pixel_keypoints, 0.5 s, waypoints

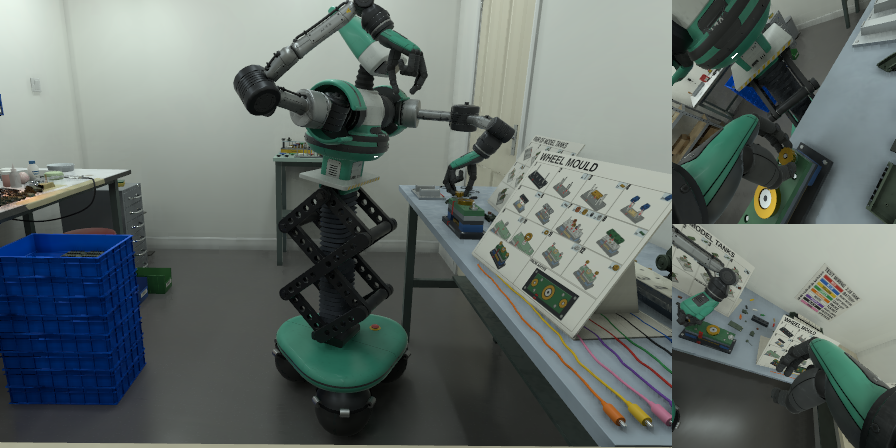R 168 -332 1089, -1 97 26, 97 7 -23, 24, tips 15 27 125, 23 66 126, 6 67 125, -10 40 66, -21 39 59. L 391 -101 1401, -1 97 25, 87 13 -47, 19, tips 15 -29 124, 24 -63 125, 6 -64 125, -10 -43 56, -22 -42 51. Base. Camera 1164, 2 -97 -26

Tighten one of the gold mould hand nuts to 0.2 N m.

R570218499559297499574297500t500500500i500500500m500499500r500500500l500500500 L624394500629452502614451497t500504500i500497500m500496500r500500500l500501500 B500500500
